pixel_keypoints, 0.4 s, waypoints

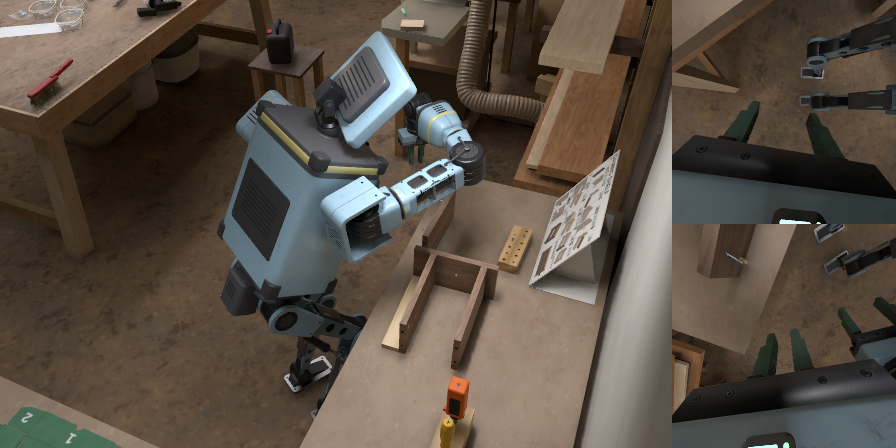R 263 -211 2181, 5 73 68, -97 21 -15, 20. L 104 -110 2256, 17 91 37, -95 25 -19, 66. Base. Camera 2312, -5 -73 -68

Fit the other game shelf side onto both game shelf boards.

R579358500584402500572405500 L524401500 B506536397
